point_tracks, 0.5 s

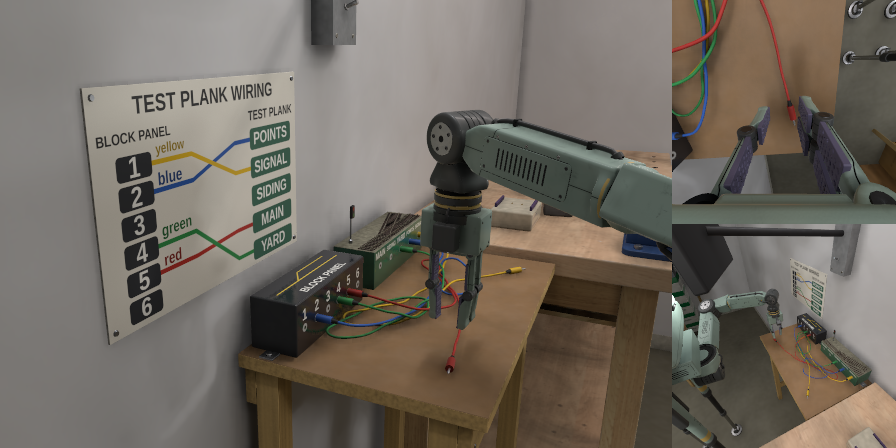R 164 120 881, 0 96 29, 86 15 -49, 34. Base. Camera 1304, 0 -96 -28
0: (454.8, 227.0, 0.846)
1: (432.2, 303.2, 0.894)
2: (467.9, 311.4, 0.868)
base: (0.000, 0.000, 0.000)

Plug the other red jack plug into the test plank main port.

0: (461.6, 230.8, 0.839)
1: (437.7, 308.0, 0.885)
2: (475.0, 315.2, 0.862)
